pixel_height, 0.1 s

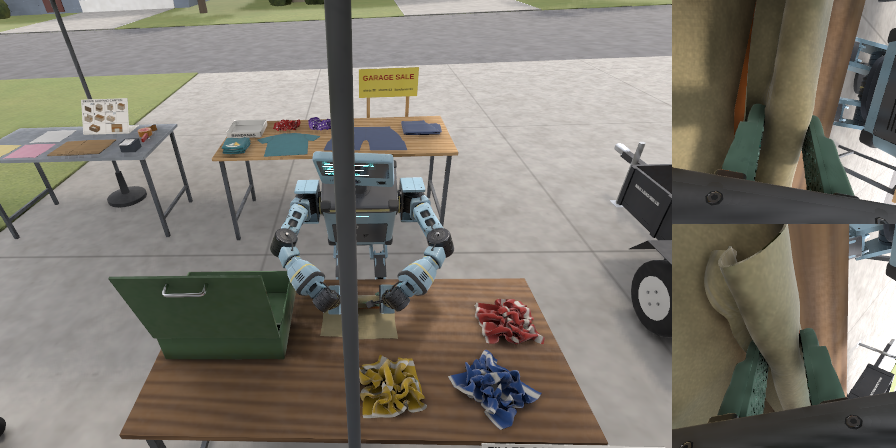R -22 1222 1241, 33 67 67, 2 -71 70, 27. L 122 1222 1238, -27 67 69, 3 -71 70, 29. Base. Camera 1265, -3 56 83, 100 5 0

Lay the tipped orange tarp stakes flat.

R343299046500500500493 L377298045499500500493
